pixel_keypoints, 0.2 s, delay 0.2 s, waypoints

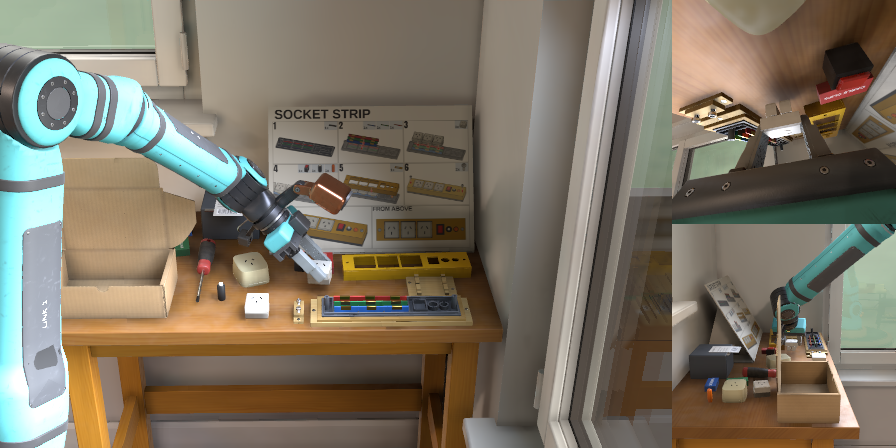R -28 83 1705, 67 70 26, 14 -46 87, 44. Base. Camera 918, 0 -88 -47

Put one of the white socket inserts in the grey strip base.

R480496462523572469525550465 B500500500
